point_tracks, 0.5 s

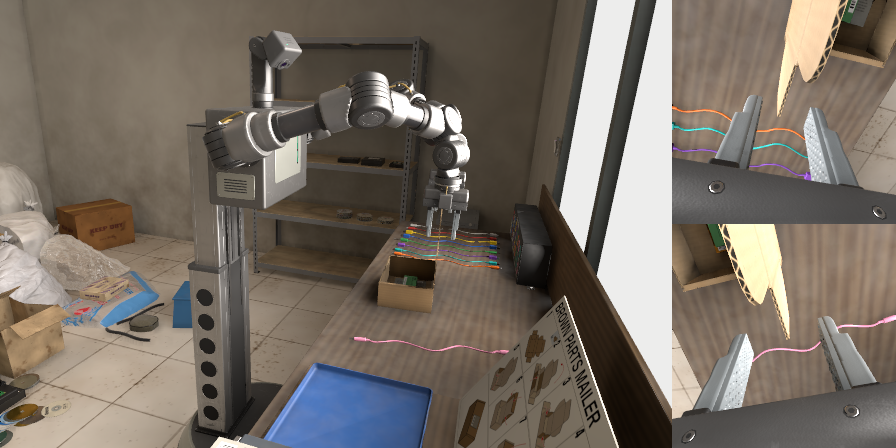R 279 24 1199, -6 95 29, 97 12 -22, 53. L 347 -52 1464, -6 95 29, -97 -13 22, 35. Base. Camera 611, 3 -96 -29
0: (445.7, 188.0, 1.164)
1: (426.0, 230.3, 1.207)
2: (454.0, 233.9, 1.191)
10: (447.0, 170.3, 1.429)
11: (433.3, 205.8, 1.470)
12: (450.7, 207.9, 1.458)
base: (0.000, 0.000, 0.000)

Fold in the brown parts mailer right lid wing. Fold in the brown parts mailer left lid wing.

0: (443.8, 206.1, 1.183)
1: (430.1, 247.8, 1.223)
2: (445.7, 250.1, 1.213)
10: (445.2, 185.5, 1.438)
11: (433.6, 220.7, 1.478)
12: (446.8, 222.3, 1.469)
